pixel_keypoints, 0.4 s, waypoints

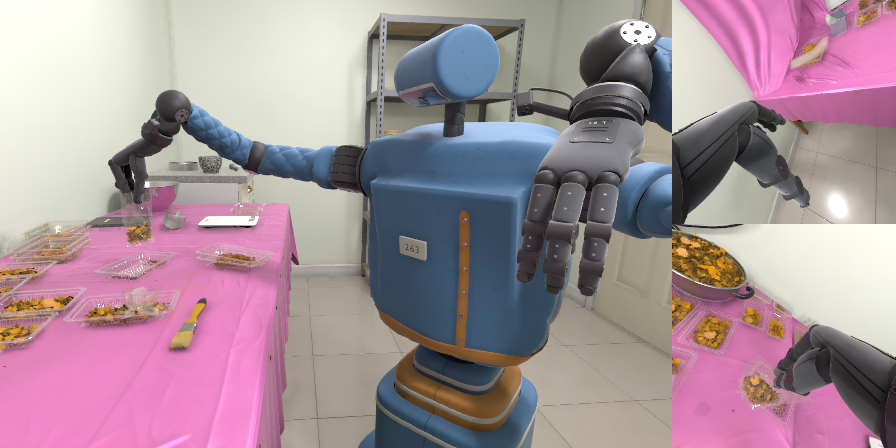R -455 -61 878, 0 98 22, -100 -2 7, 0, tips 16 37 125, 24 50 125, 6 49 125, -13 47 121. L 215 31 383, -1 98 22, 64 -16 75, 96, tips 17 13 122, 29 -106 123, 6 -107 125, -18 -107 121. Camera 335, 1 -98 -22

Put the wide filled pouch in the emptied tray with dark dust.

R290403570299478569292478569t501513496i499494498m500497499r500500500 L736358500730528500704569500
